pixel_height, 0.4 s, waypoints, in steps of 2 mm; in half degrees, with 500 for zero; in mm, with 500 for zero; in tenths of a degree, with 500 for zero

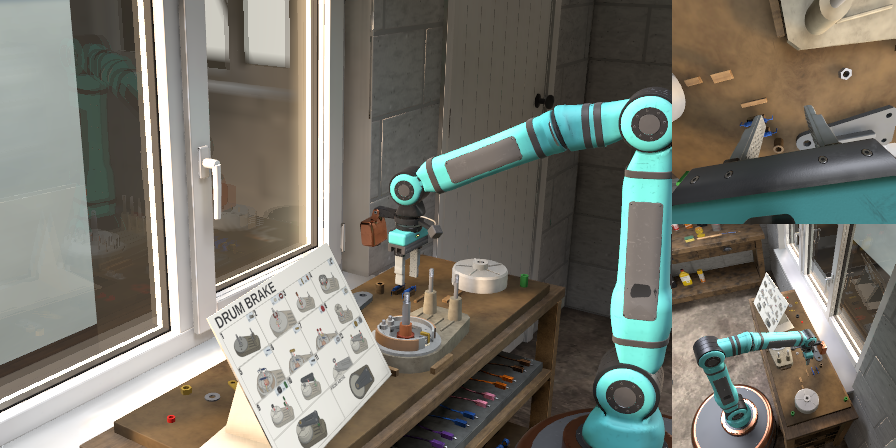R 178 755 1927, 0 100 -1, -57 -1 -82, 56. Base. Camera 1564, 0 31 95, 100 -1 0

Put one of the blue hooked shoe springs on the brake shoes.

R409274392501500500500
